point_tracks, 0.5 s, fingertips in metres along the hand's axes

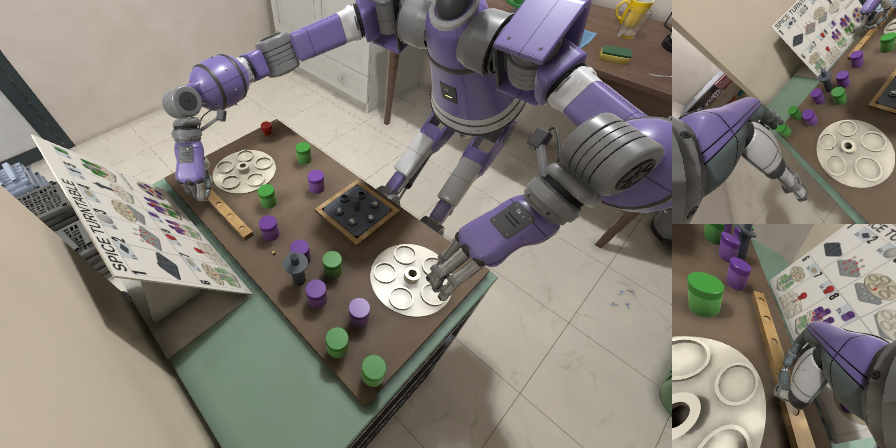R -325 -75 865, 3 62 79, 5 78 -62, 2, tips 17 34 106, 18 58 107, 7 44 67, -10 40 59. L 200 64 515, 2 62 79, 93 -29 20, 96, tips 15 12 123, 21 -106 124, 4 -106 125, -13 -107 122. Base. Camera 652, -3 -62 -79
0: (189.7, 157.0, 0.771)
1: (207.7, 190.3, 0.872)
2: (206.1, 196.6, 0.859)
3 thumb: (0.017, 0.034, 0.106)
4 index: (0.018, 0.058, 0.107)
5 middle: (0.007, 0.044, 0.067)
6 ring: (-0.010, 0.040, 0.059)
10: (494.9, 214.7, 0.421)
11: (499.5, 253.3, 0.527)
12: (433.8, 277.8, 0.503)
13 thumb: (0.015, 0.012, 0.123)
14 index: (0.021, -0.106, 0.124)
15 middle: (0.004, -0.106, 0.125)
16 ring: (-0.013, -0.107, 0.122)
base: (0.000, 0.000, 0.000)

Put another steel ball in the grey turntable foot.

0: (199.1, 139.0, 0.730)
1: (217.4, 176.2, 0.831)
2: (214.8, 182.1, 0.818)
3 thumb: (0.018, 0.037, 0.105)
4 index: (0.019, 0.053, 0.105)
5 middle: (0.007, 0.045, 0.064)
6 ring: (-0.010, 0.042, 0.057)
10: (494.7, 214.7, 0.421)
11: (499.3, 253.3, 0.527)
12: (433.7, 277.8, 0.504)
